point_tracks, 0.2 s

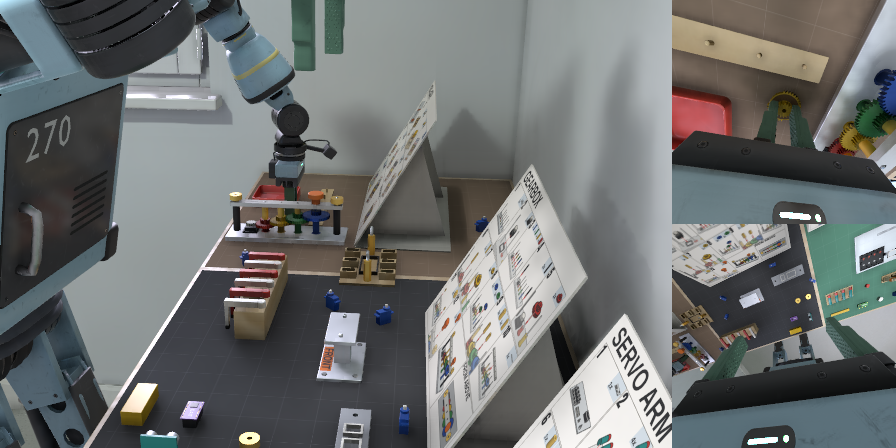R -17 -185 845, 0 94 35, -24 34 -91, 110. L -98 -28 1733, -1 94 35, -10 35 -93, 18. Base. Camera 600, 0 -94 -35
0: (318.9, -71.1, 0.804)
1: (334.0, 41.3, 0.905)
2: (302.5, 58.3, 0.786)
10: (289.4, 157.1, 1.691)
11: (288.6, 213.1, 1.715)
12: (291.2, 207.4, 1.750)
base: (0.000, 0.000, 0.000)

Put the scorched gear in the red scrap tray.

0: (318.9, -70.8, 0.804)
1: (334.0, 41.5, 0.905)
2: (302.5, 58.5, 0.786)
10: (289.5, 150.3, 1.686)
11: (288.9, 205.9, 1.714)
12: (290.9, 201.7, 1.741)
